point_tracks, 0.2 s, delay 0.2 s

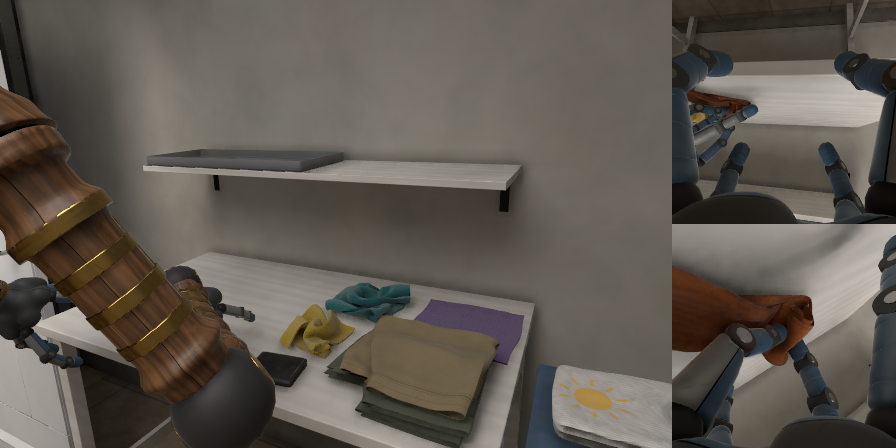R -328 242 1105, -11 43 89, -14 -90 42, 4, tips 0 -9 180, 125 0 174, 3 14 181, -116 0 176. L -581 239 1014, 47 53 70, -83 55 14, 140, tips 0 80 179, 80 0 179, 0 -80 179, -80 0 179. Base. Camera 545, -3 -97 -25
0: (193.3, 308.8, 0.998)
1: (201.6, 326.4, 1.100)
2: (201.5, 316.9, 1.110)
3: (0.000, -0.009, 0.180)
4: (0.125, 0.000, 0.174)
5: (0.003, 0.014, 0.181)
6: (-0.116, 0.000, 0.176)
10: (25.9, 307.6, 0.930)
11: (50.7, 347.1, 1.025)
12: (103.5, 310.7, 1.002)
13: (0.000, 0.080, 0.179)
14: (0.080, 0.000, 0.179)
15: (0.000, -0.080, 0.179)
16: (-0.080, 0.000, 0.179)
base: (0.000, 0.000, 0.000)

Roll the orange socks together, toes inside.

0: (192.4, 303.1, 1.003)
1: (200.7, 337.3, 1.084)
2: (200.8, 306.7, 1.124)
3: (0.000, -0.039, 0.179)
4: (0.140, 0.000, 0.162)
5: (0.000, 0.040, 0.179)
6: (-0.145, 0.000, 0.159)
10: (25.8, 307.6, 0.930)
11: (50.5, 347.1, 1.025)
12: (103.5, 310.6, 1.002)
13: (0.000, 0.079, 0.179)
14: (0.079, 0.000, 0.179)
15: (0.000, -0.079, 0.179)
16: (-0.079, 0.000, 0.179)
